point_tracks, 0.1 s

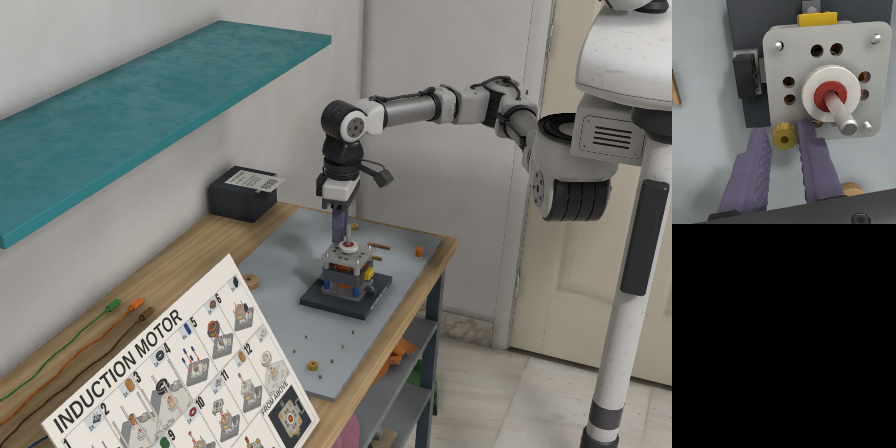R 7 17 1700, -3 89 45, -24 43 -87, 21. Base. Camera 1733, 2 -89 -46
0: (341.1, 173.9, 1.645)
1: (341.4, 227.4, 1.717)
2: (336.4, 236.9, 1.682)
base: (0.000, 0.000, 0.000)

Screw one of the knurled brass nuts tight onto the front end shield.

0: (340.9, 174.0, 1.645)
1: (337.0, 228.6, 1.712)
2: (340.8, 235.6, 1.687)
